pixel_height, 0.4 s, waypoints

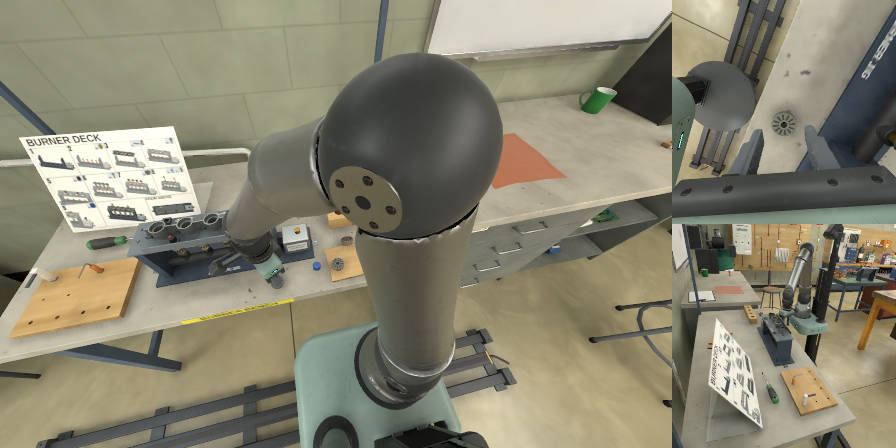R -173 565 260, 0 100 0, -67 0 74, 48. Base. Camera 635, 0 80 60, 100 0 0

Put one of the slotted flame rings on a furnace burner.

R274280024500500499500 B500500500
